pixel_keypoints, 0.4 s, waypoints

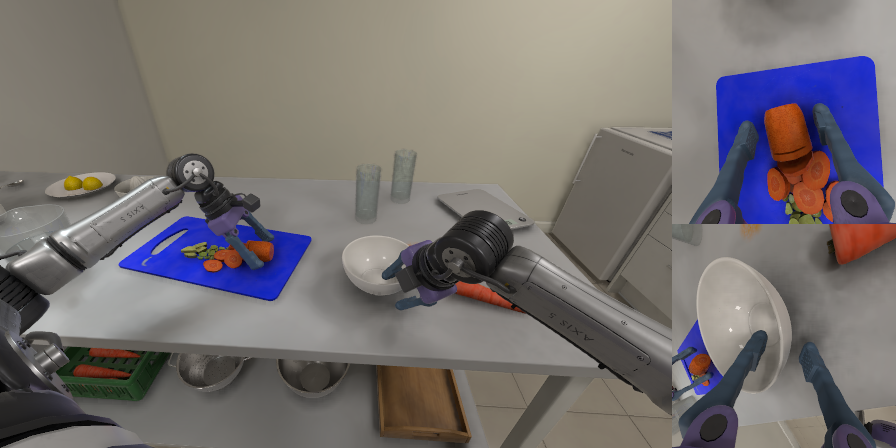R 114 117 538, -25 43 87, 38 87 -32, 42. L -167 55 649, 49 71 50, -9 62 -78, 70. Camera 1329, 0 -84 -54

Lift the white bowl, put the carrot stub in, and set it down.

R596563500558585487563601512 L387476500420550518428522483
